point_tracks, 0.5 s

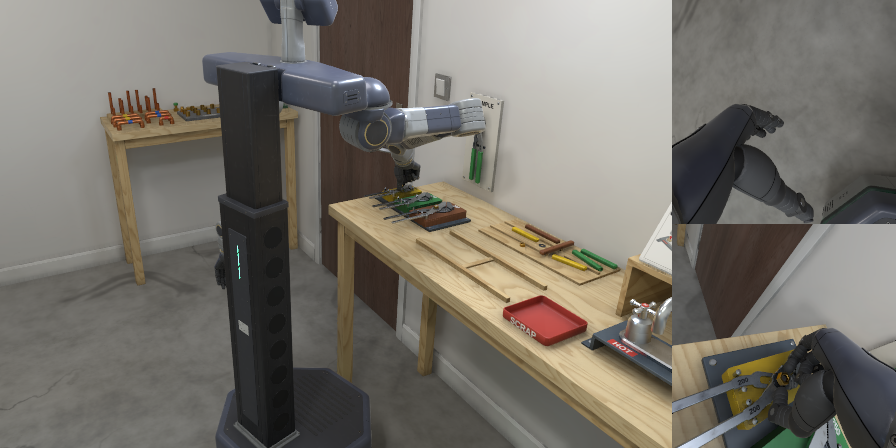R 227 -119 2014, 2 90 44, 34 -42 84, 10, tips 18 29 107, 18 64 107, 7 43 73, -10 40 65, -21 39 59. L -378 227 2213, 26 97 -1, 49 -14 -86, 96, tips 15 12 123, 21 -106 124, 4 -106 125, -13 -107 122, -28 -104 102. Base. Camera 1612, 0 -91 -41
0: (402.2, 154.8, 1.962)
1: (400.1, 189.7, 2.001)
2: (402.2, 186.5, 2.026)
3: (0.018, 0.029, 0.107)
4: (0.018, 0.064, 0.107)
5: (0.007, 0.043, 0.073)
6: (-0.010, 0.040, 0.065)
7: (-0.021, 0.039, 0.059)
10: (226.3, 252.5, 2.214)
11: (239.9, 282.5, 2.163)
12: (229.3, 284.0, 2.263)
13: (0.015, 0.012, 0.123)
14: (0.021, -0.106, 0.124)
15: (0.004, -0.106, 0.125)
16: (-0.013, -0.107, 0.122)
17: (-0.028, -0.104, 0.102)
base: (0.000, 0.000, 0.000)

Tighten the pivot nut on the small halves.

0: (403.3, 154.3, 1.964)
1: (402.4, 189.2, 2.003)
2: (400.0, 185.8, 2.030)
3: (0.018, 0.029, 0.106)
5: (0.006, 0.043, 0.074)
6: (-0.010, 0.040, 0.066)
10: (226.3, 252.5, 2.214)
11: (240.0, 282.6, 2.163)
12: (229.3, 284.1, 2.263)
